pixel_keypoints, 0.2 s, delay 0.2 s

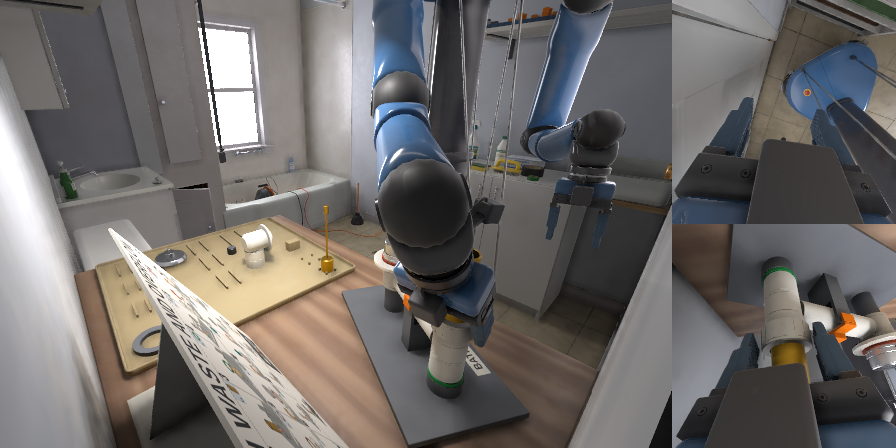R 155 126 420, 37 64 67, -72 -26 64, 65. L 509 29 684, -2 96 28, -77 -19 61, 70. Base. Camera 1268, -1 -92 -39

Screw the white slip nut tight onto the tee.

R605569494642658516591624487 L747436500 B500500500
